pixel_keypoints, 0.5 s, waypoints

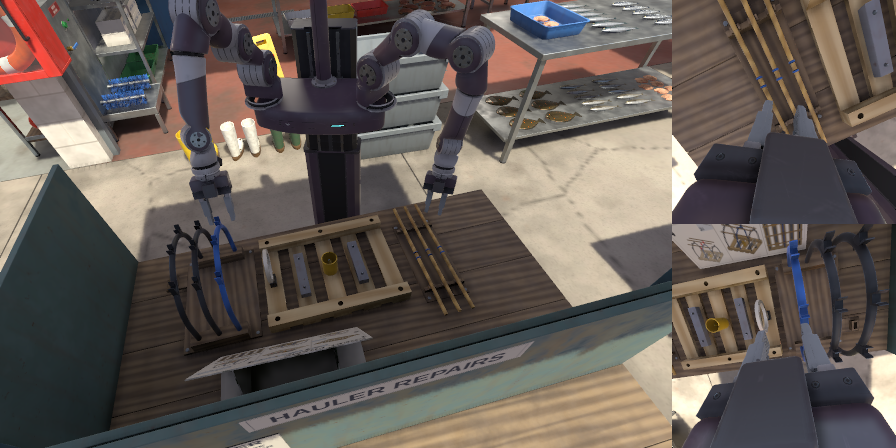R -315 -19 957, 12 87 48, -97 21 -12, 48. L 327 -49 1160, -7 87 49, -93 -24 28, 32. Base. Camera 1033, -5 -66 -75

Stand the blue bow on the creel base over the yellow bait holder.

R366459513391514511366520512 L604427500 B500500500
